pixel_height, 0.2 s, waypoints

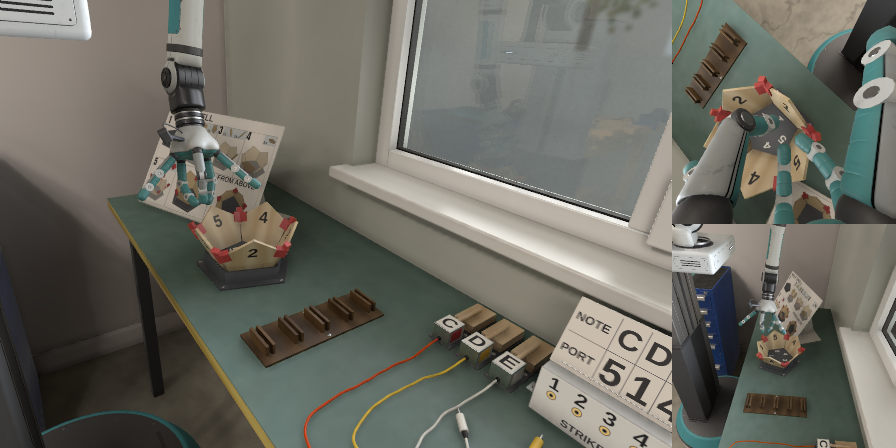R -263 316 821, 21 90 -38, -37 43 82, 28, tips 0 -22 147, 112 -36 129, 13 18 147, -13 18 147, -111 -36 131. Base. Camera 486, 3 40 92, 100 -7 0

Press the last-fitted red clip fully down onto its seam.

R196200161491466498501t500499500i499500500m500500500r500500500l498500498 B500500500
